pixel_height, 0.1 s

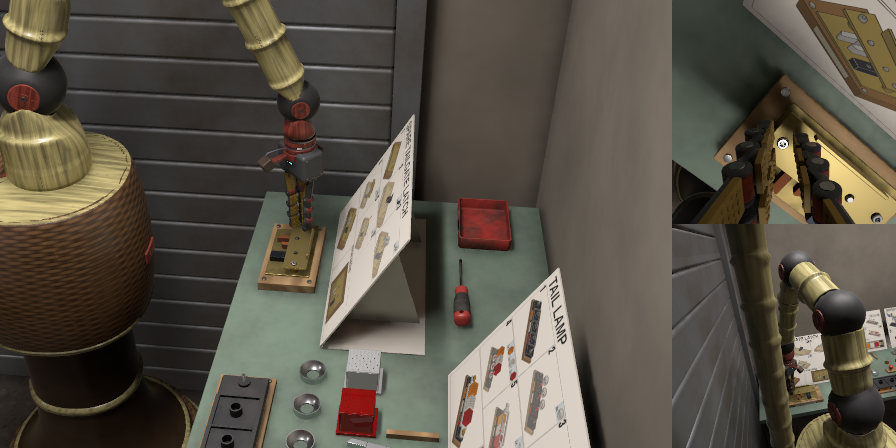R -70 1014 1388, 1 100 0, 60 -1 -80, 16. Base. Camera 1078, 0 59 80, 100 0 0

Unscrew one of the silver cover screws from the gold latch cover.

R302218064501557500500
